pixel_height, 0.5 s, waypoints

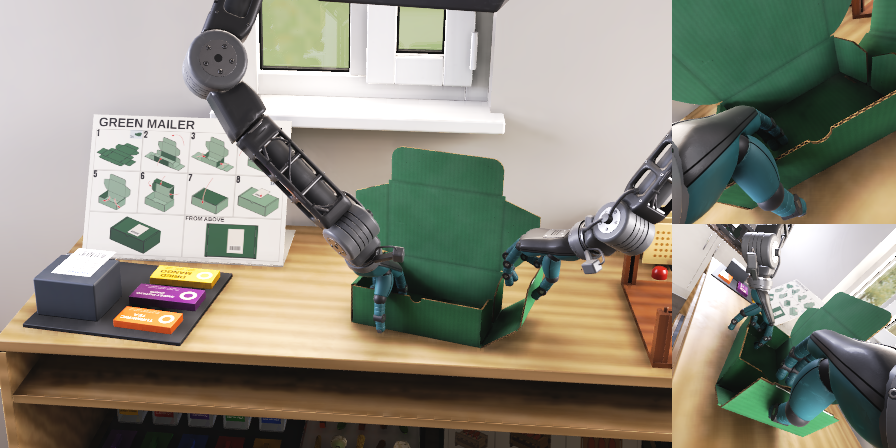R 328 757 1560, -19 93 30, -77 -33 54, 33, tips 14 22 125, 23 70 126, 6 70 125, -10 40 66. L 102 847 1618, 9 99 -8, -39 -3 -92, 73, tips 14 -2 124, 24 -91 126, 6 -90 125, -10 -40 66. Base. Camera 867, 0 38 92, 100 -1 0

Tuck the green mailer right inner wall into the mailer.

R486263136500495501497t502504499i500501500m500500500r500500500 L388320007495501501506t500500500i500500500m502487503r500500500 B500500500
